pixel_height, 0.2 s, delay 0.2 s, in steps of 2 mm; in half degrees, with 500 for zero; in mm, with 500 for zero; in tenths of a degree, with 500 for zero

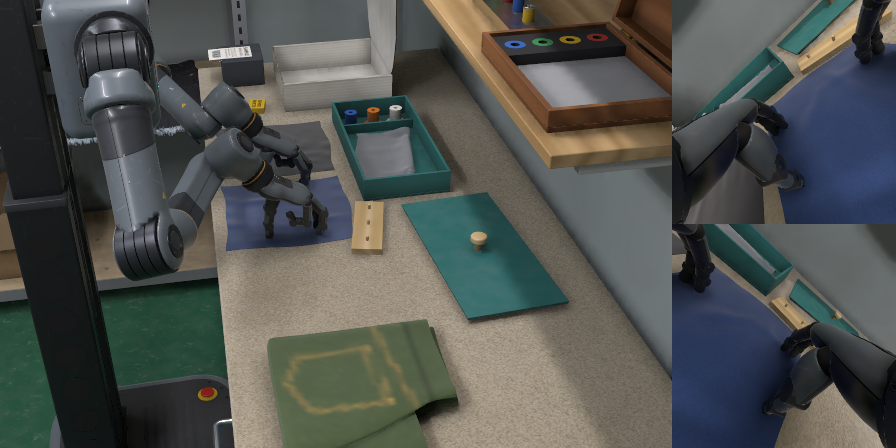R -110 986 1577, 2 100 0, 99 -2 17, 80, tips 17 -2 124, 28 94 125, 6 95 125, -13 40 67. L -141 989 1764, 1 100 1, -99 1 -16, 73, tips 16 -1 124, 28 -91 125, 6 -90 124, -13 -41 65. Base. Camera 1805, -1 53 85, 100 3 0

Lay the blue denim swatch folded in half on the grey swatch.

R294230406500500500486t501503500i500496500m500496500r500500500 L283184407500500500497t501496500i500502500m500501500r500500499
